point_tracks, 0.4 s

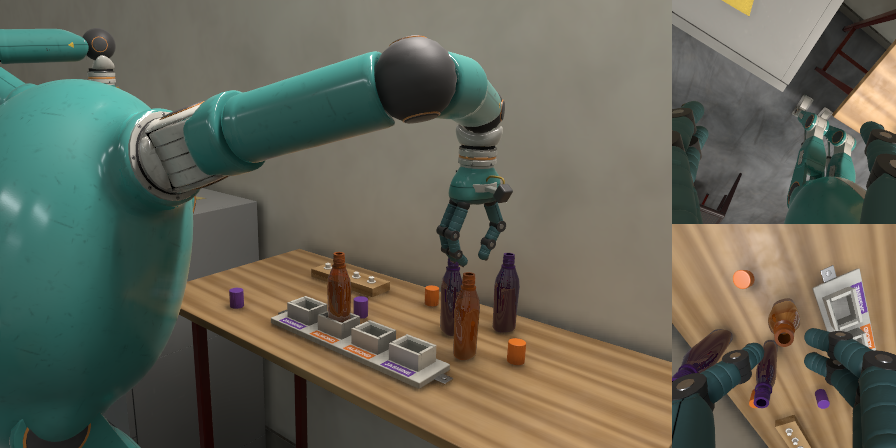R 224 48 1021, 0 96 27, -90 11 -42, 34, tips 0 -26 146, 12 25 147, -12 25 147. L -535 -177 1447, 0 97 26, 97 7 -24, 126, tips 0 75 145, 12 -74 147, -12 -74 147. Base. Camera 501, 0 -97 -26
0: (474.9, 180.9, 0.989)
1: (483.3, 249.8, 1.033)
2: (457.1, 254.2, 1.010)
3: (0.000, -0.026, 0.146)
4: (0.012, 0.025, 0.147)
5: (-0.012, 0.025, 0.147)
10: (102.4, 95.4, 1.416)
11: (134.7, 148.7, 1.429)
12: (80.1, 146.3, 1.465)
13: (0.000, 0.075, 0.145)
14: (0.012, -0.074, 0.147)
15: (-0.012, -0.074, 0.147)
base: (0.000, 0.000, 0.000)

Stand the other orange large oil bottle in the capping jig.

0: (474.1, 187.4, 0.994)
1: (482.8, 255.7, 1.037)
2: (456.5, 260.2, 1.015)
4: (0.012, 0.024, 0.146)
10: (102.4, 95.5, 1.416)
11: (134.8, 148.8, 1.429)
12: (80.2, 146.4, 1.465)
